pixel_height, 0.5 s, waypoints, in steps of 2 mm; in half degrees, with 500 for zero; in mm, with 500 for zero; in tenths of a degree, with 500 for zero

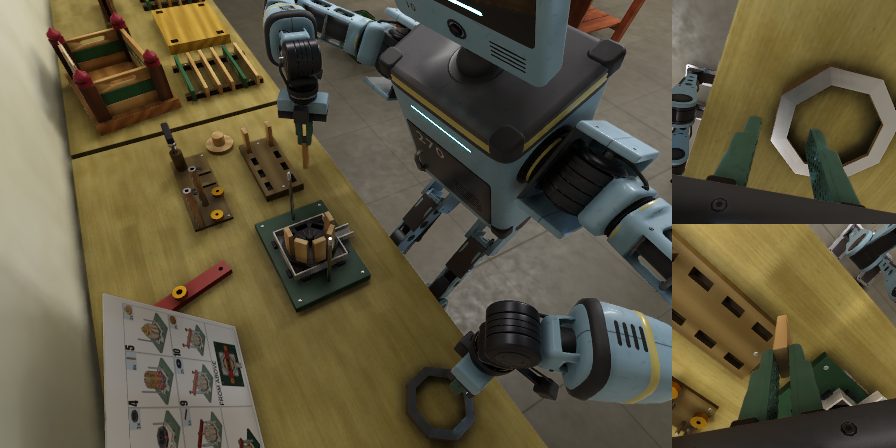R -61 595 729, -1 100 0, 100 1 -9, 11. L 255 689 189, 0 100 0, -77 0 -64, 40. Base. Camera 1566, 2 79 61, 100 -3 0

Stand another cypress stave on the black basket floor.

R311161497500567499489 L465377438 B500500500
